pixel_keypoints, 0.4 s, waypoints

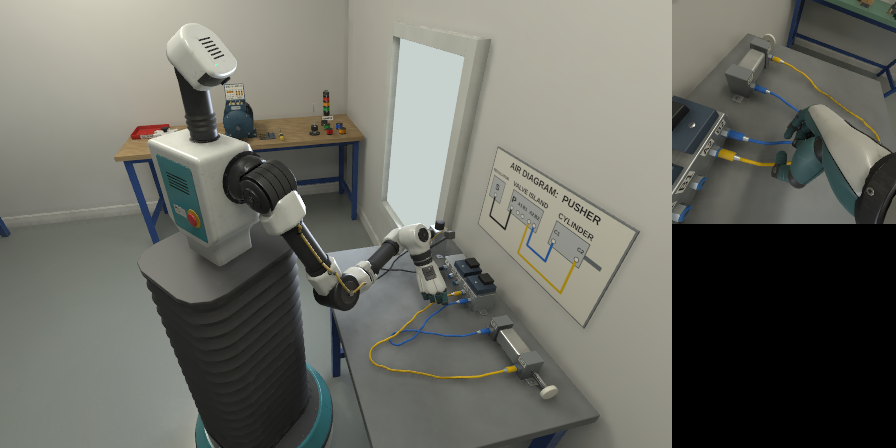R 334 231 1127, 33 66 67, 15 67 -73, 11, tips 17 28 107, 17 65 108, 6 44 74, -10 40 66, -22 40 59. Base. Camera 892, -1 -83 -55

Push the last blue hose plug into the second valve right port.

R578567488588599477590607482t500501500i500499500m500500500r500500500l500499501
